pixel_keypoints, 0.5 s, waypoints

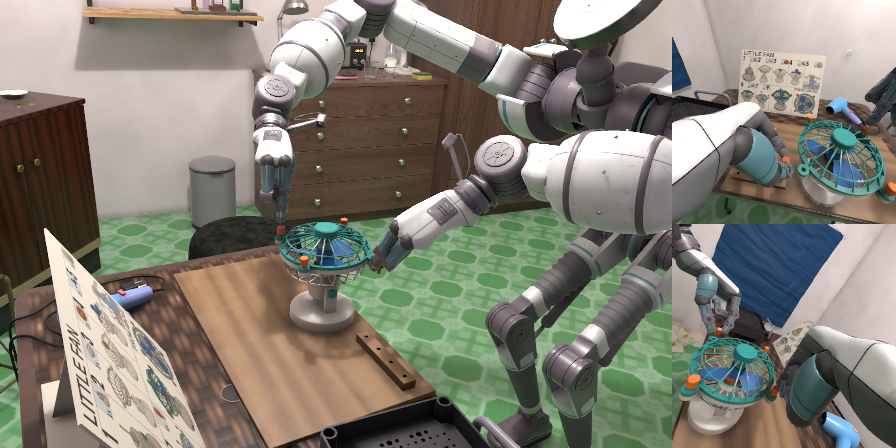R -106 -20 1059, 0 100 6, -1 6 -100, 0, tips 29 54 100, 26 60 154, 8 54 93. L 81 63 973, -48 60 63, 61 -29 74, 1, tips 21 -42 154, 24 -72 155, 9 -55 82. Base. Camera 1338, 5 -91 -40

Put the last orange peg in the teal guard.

R442386500443482499442483499t500501500i500500500m500500500 L586454537542519519540524522t501485495i502514495m500499499 B500500500
